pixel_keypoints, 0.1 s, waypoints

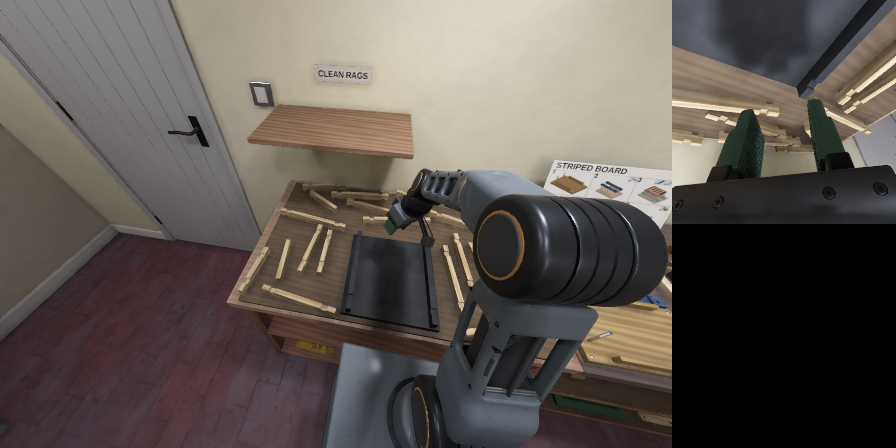R 183 5 687, -21 49 85, -86 31 -40, 41. Base. Camera 1506, 0 -67 -74

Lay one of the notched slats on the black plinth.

R547466610536488597524501592 B500500500
